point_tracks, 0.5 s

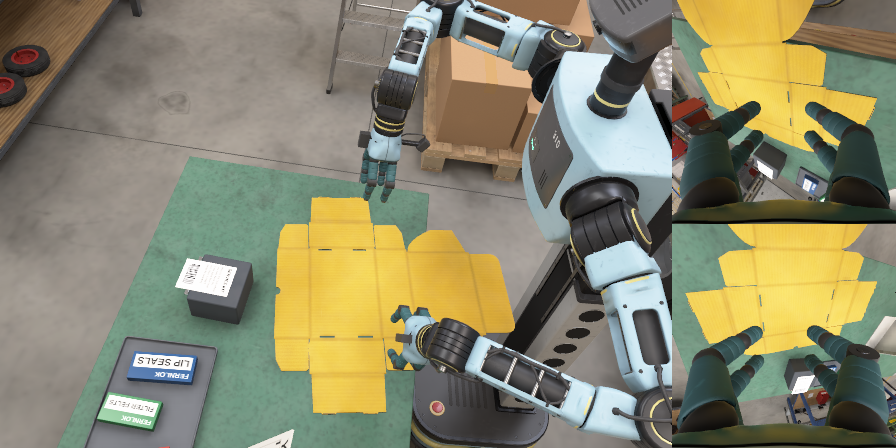R 81 -79 1219, -16 80 57, 5 59 -81, 45, tips 19 -30 131, 19 32 131, -19 32 131, -19 -32 131. L 129 217 1107, -24 13 96, -11 98 -16, 46, tips 19 30 131, 19 -32 132, -19 -32 132, -19 32 132. Base. Camera 1135, 6 -62 -78
0: (385.2, 135.4, 1.150)
1: (371.7, 177.7, 1.245)
2: (374.9, 194.2, 1.193)
3: (0.019, -0.030, 0.131)
4: (0.019, 0.032, 0.131)
5: (-0.019, 0.032, 0.131)
6: (-0.019, -0.032, 0.131)
10: (426.7, 340.0, 0.991)
11: (400.6, 353.2, 1.102)
12: (403.6, 318.7, 1.112)
13: (0.019, 0.030, 0.131)
14: (0.019, -0.032, 0.132)
15: (-0.019, -0.032, 0.132)
16: (-0.019, 0.032, 0.132)
base: (0.000, 0.000, 0.000)

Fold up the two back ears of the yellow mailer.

0: (394.2, 140.2, 1.257)
1: (378.9, 184.9, 1.334)
2: (383.9, 195.3, 1.281)
3: (0.019, -0.027, 0.131)
4: (0.019, 0.028, 0.131)
5: (-0.019, 0.028, 0.131)
6: (-0.019, -0.028, 0.131)
10: (423.4, 349.2, 1.020)
11: (398.3, 359.9, 1.130)
12: (401.0, 329.0, 1.140)
13: (0.019, 0.028, 0.130)
14: (0.019, -0.028, 0.131)
15: (-0.019, -0.028, 0.131)
16: (-0.019, 0.028, 0.131)
